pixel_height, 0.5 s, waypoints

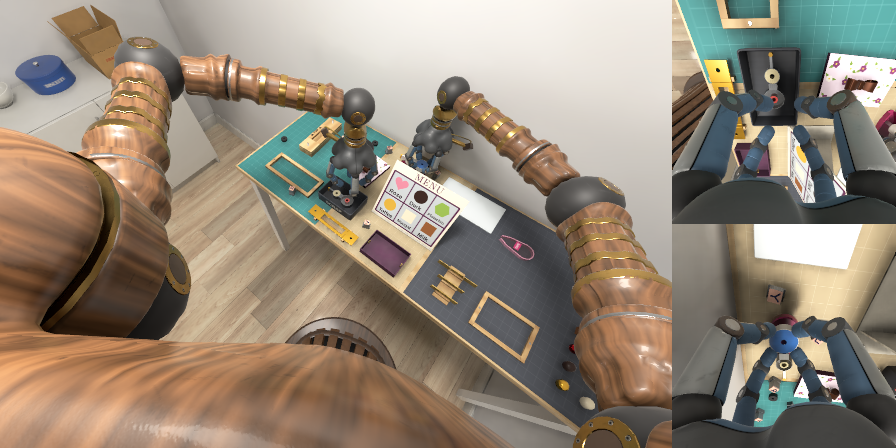R 318 739 647, 0 100 0, -98 0 -19, 38, tips 0 -30 178, 29 -1 178, 0 28 179, -28 0 179. L 50 687 521, 0 100 0, -7 0 100, 49, tips 0 34 179, 34 0 179, 0 -35 179, -34 0 179. Camera 791, 0 88 47, 100 0 0

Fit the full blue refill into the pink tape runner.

R421164041500500500486t500509496i486501494m500486493r514500494 L350181104500499500499t500499500i500500500m501500500r500500500
